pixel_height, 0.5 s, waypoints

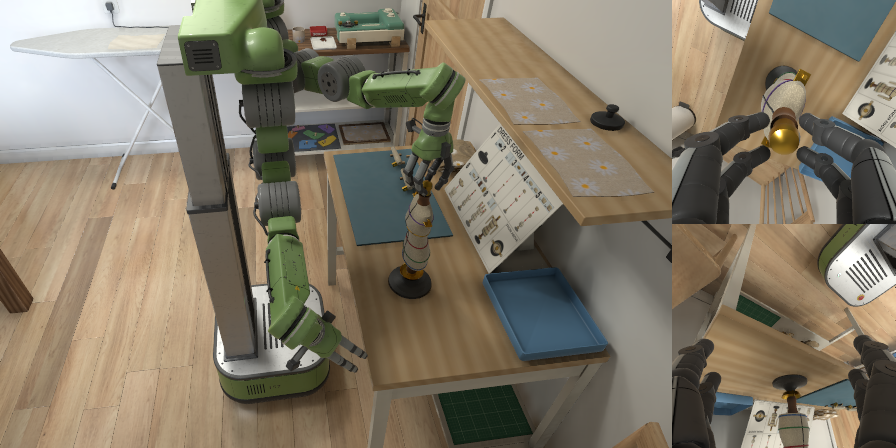R 1 928 628, 30 86 42, -75 -6 66, 126, tips 18 -74 147, 18 74 147, -18 74 147, -18 -74 147. L 224 686 915, 0 100 0, 85 0 53, 27, tips 19 21 147, 18 -22 147, -18 -21 147, -18 21 147. Base. Camera 1049, 0 67 75, 100 -1 0

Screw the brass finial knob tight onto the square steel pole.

R333341121i500500500m500500500r500500500 L425183363500362500499t500500500i500500500m500500500r500500500 B500500500
